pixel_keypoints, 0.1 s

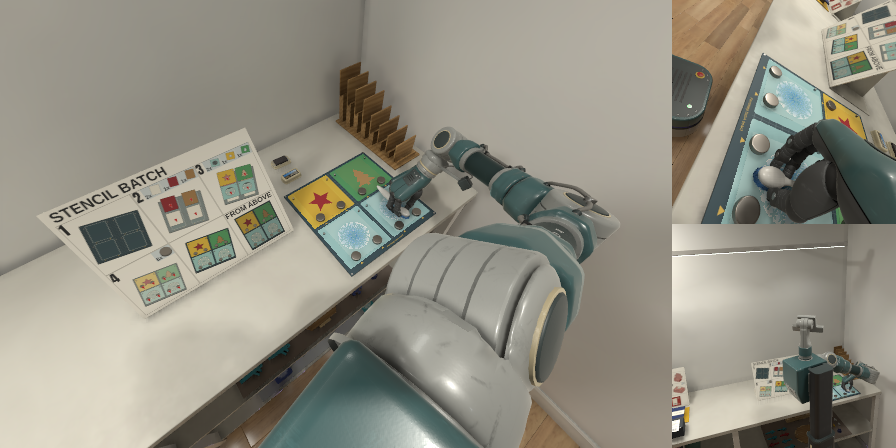R 192 -42 801, 1 54 84, -92 33 -20, 13, tips 15 28 125, 25 57 125, 6 56 124, -10 43 56, -22 42 51. Base. Head -49 57. Camera 673, 0 -54 -84

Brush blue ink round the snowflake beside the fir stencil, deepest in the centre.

R572438501566476499561480503t507522492i495483493m499496498r500500500l501500501 B500500500
